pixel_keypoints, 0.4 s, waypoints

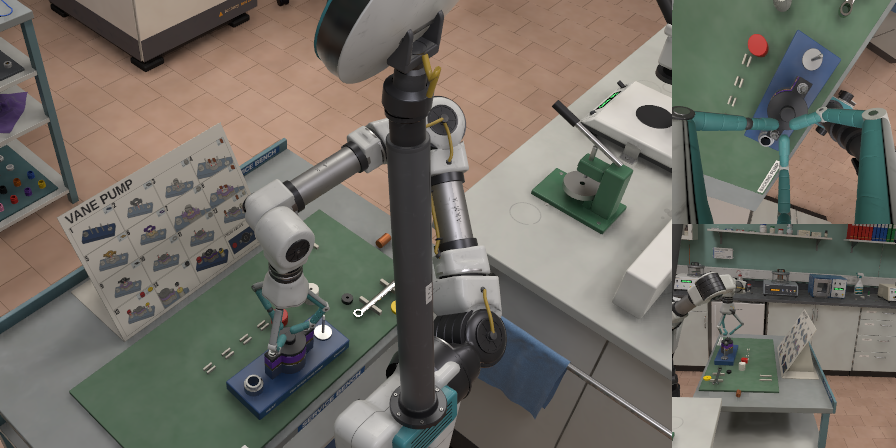R -98 224 1529, -5 69 72, 70 54 -47, 17, tips 0 -15 168, 13 7 168, -13 8 168. Camera 1375, 5 -70 -72

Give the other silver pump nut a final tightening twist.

R456605506447663499463663512t500500500i501499500m501500500
